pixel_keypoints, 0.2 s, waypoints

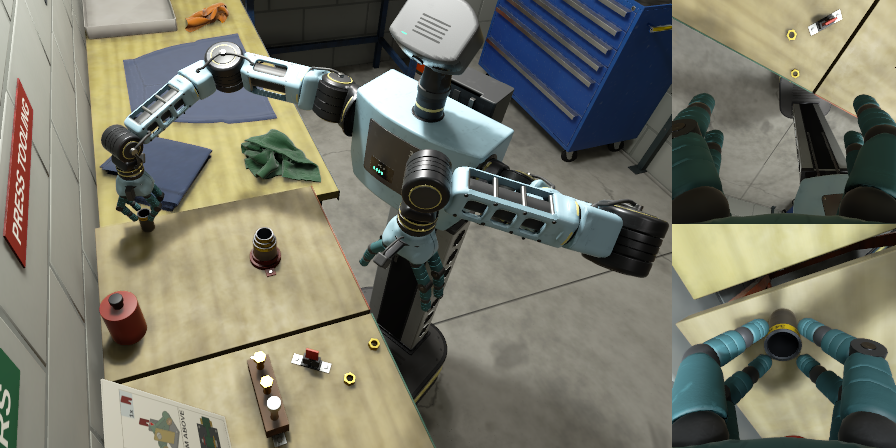R -491 -31 1280, -7 67 74, 100 1 8, 23, tips 18 -20 130, 19 19 130, -19 20 130, -19 -19 130. L 112 88 861, -7 67 74, -74 -53 41, 112, tips 19 66 131, 19 -66 131, -19 -66 131, -19 66 131. Base. Camera 1878, 7 -67 -74

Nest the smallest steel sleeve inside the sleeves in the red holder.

R298430502302482502316482502t500503500i500494499m500494499r500506499 L576506500534544500595609500 B500500500
